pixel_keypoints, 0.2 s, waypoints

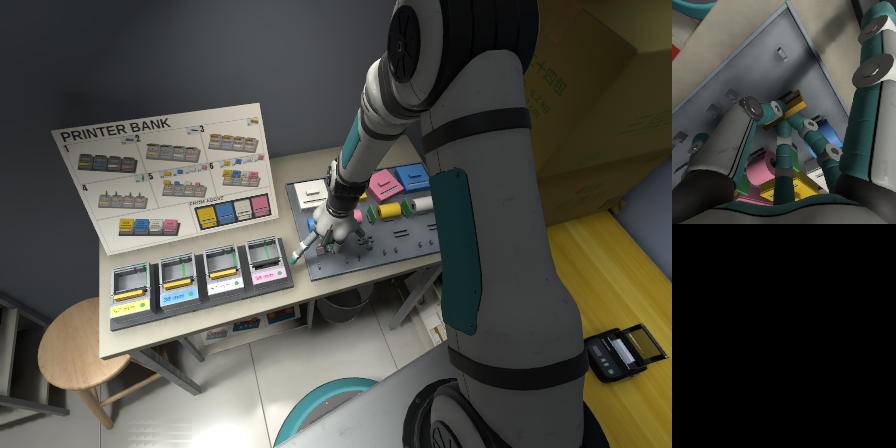R -18 48 902, -17 55 82, -27 -82 50, 3, tips 0 -9 146, 100 -33 140, 6 8 146, -5 8 146, -99 -32 140. Base. Camera 815, 10 -55 -83

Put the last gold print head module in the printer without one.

R500486500494538495490516505t500530475i495502503m484477479r517476478l507502504 B500500500
